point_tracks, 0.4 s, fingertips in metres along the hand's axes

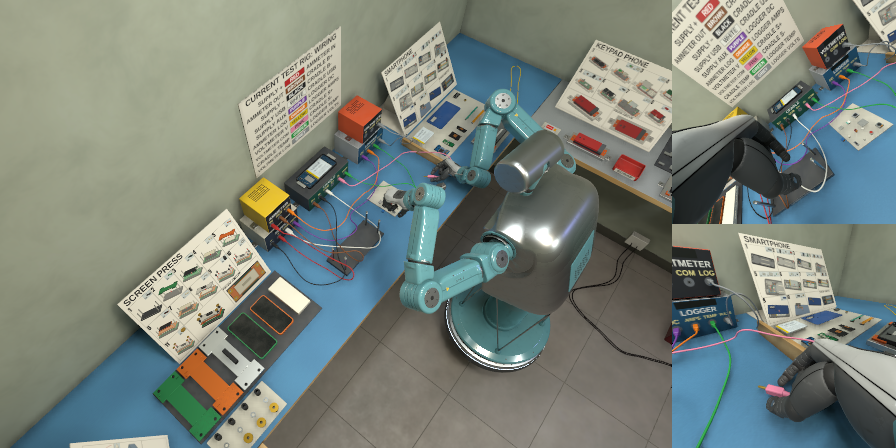R 391 -193 1841, -63 35 69, 12 -84 53, 10, tips 16 29 125, 15 65 126, 6 43 74. L 193 -42 1500, 3 51 86, 81 50 -32, 11, tips 15 -28 125, 15 -66 125, 6 -43 74. Base. Camera 1474, -1 -53 -85
0: (456.9, 161.6, 1.758)
1: (432.5, 177.9, 1.833)
2: (432.5, 171.9, 1.849)
3 thumb: (0.016, 0.029, 0.125)
4 index: (0.015, 0.065, 0.126)
5 middle: (0.006, 0.043, 0.074)
10: (397.3, 189.2, 1.397)
11: (398.0, 212.5, 1.495)
12: (389.9, 207.8, 1.505)
13 thumb: (0.015, -0.028, 0.125)
14 index: (0.015, -0.066, 0.125)
15 middle: (0.006, -0.043, 0.074)
base: (0.000, 0.000, 0.000)

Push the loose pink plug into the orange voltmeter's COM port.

0: (456.8, 161.7, 1.759)
1: (432.5, 176.9, 1.836)
2: (432.5, 173.0, 1.847)
3 thumb: (0.016, 0.038, 0.125)
4 index: (0.016, 0.055, 0.126)
13 thumb: (0.014, -0.028, 0.124)
14 index: (0.015, -0.065, 0.125)
